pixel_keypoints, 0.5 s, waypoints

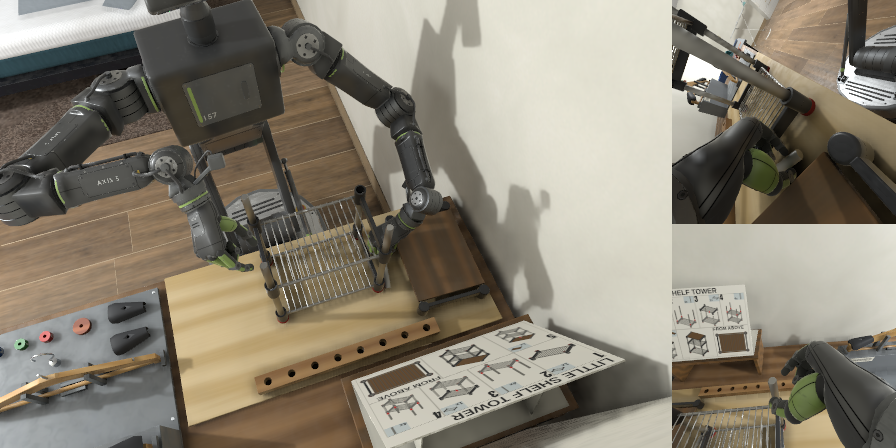R -169 59 903, 62 40 67, -5 88 -47, 22, tips 15 21 124, 15 73 125, 6 44 74, -10 41 66, -22 39 60. L 131 83 1299, 5 69 72, 99 -15 8, 10, tips 14 -28 124, 15 -64 125, 7 -43 72, -10 -40 64, -21 -40 58. Base. Camera 1208, -1 -47 -88

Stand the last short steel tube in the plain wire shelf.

R364507500415531498413556502t500500500i500500500m500500500r500500500l501500499 L545499502551542502538544501t502501500i500501501m499500501r500500501l500500501 B500500500
